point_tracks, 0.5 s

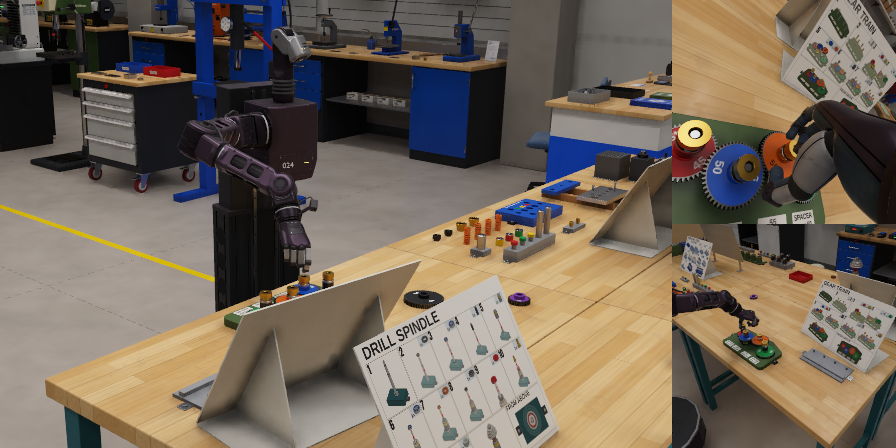R -84 109 2055, -2 96 29, 37 27 -89, 23, tips 13 15 90, 14 64 91, 5 37 62, -8 33 55, -18 33 50. Base. Camera 1671, 2 -96 -29
0: (300.0, 220.3, 2.021)
1: (296.5, 266.4, 2.074)
2: (302.5, 272.2, 2.036)
3: (0.013, 0.015, 0.090)
4: (0.014, 0.064, 0.091)
5: (0.005, 0.037, 0.062)
6: (-0.008, 0.033, 0.055)
7: (-0.018, 0.033, 0.050)
base: (0.000, 0.000, 0.000)

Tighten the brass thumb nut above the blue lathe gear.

0: (303.0, 223.1, 2.046)
1: (296.4, 268.9, 2.095)
2: (308.4, 273.7, 2.066)
6: (-0.008, 0.034, 0.055)
7: (-0.018, 0.033, 0.051)
